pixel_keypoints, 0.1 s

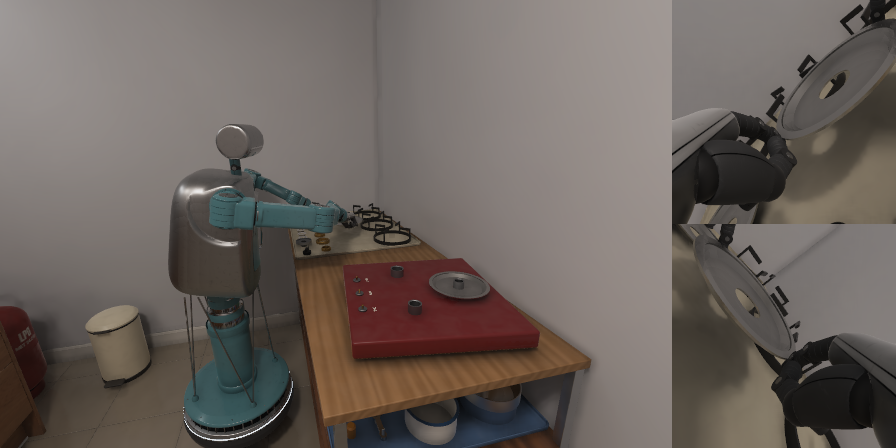R 86 38 1507, 38 81 45, 43 -59 69, 0, tips 32 78 95, 27 108 122, 5 40 64. L -52 -13 1702, 35 84 42, -87 46 -17, 0, tips 33 -78 95, 27 -108 122, 5 -40 64. Base. Camera 529, -5 -96 -29

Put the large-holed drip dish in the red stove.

R508479469516512469518508469t500500500i506506497m500500500 L483465473490495473493493473t500500500i506497498m500501500 B500500500
